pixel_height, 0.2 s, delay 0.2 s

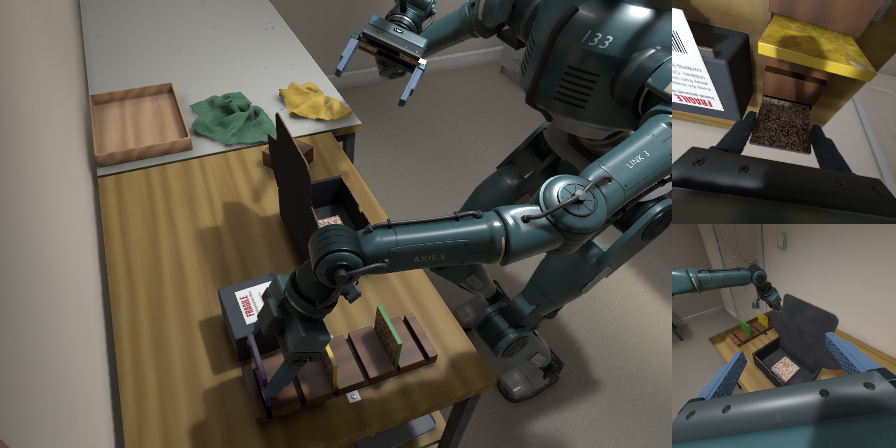R 74 447 813, -40 35 -85, -91 -27 32, 110. L -83 646 387, -46 87 -19, 37 -1 -93, 74. Base. Camera 725, 2 70 72, 100 -3 0

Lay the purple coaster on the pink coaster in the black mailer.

R371082278 L289317152504500491495 B500500500
